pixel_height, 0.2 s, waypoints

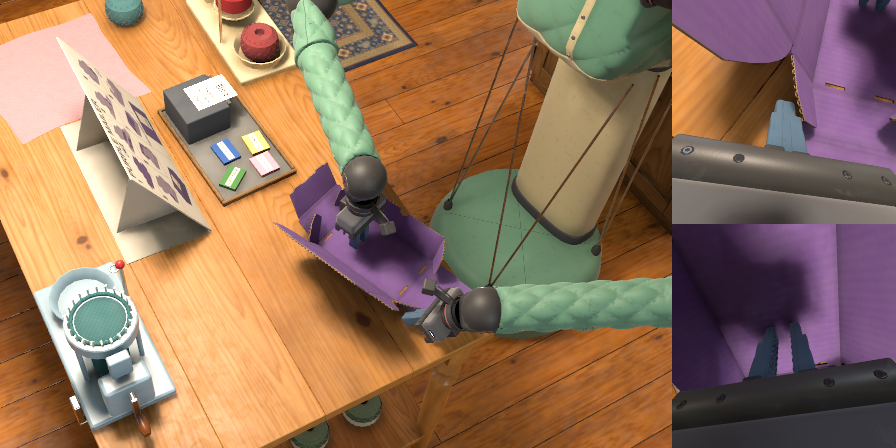R 152 1626 1131, 2 100 -1, -64 0 -77, 16. L 253 1613 931, -56 76 33, 58 7 81, 0. Base. Camera 1641, 5 81 58, 100 -6 0

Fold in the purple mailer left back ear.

R357241003500500499501 L414303047491491506500 B500500500
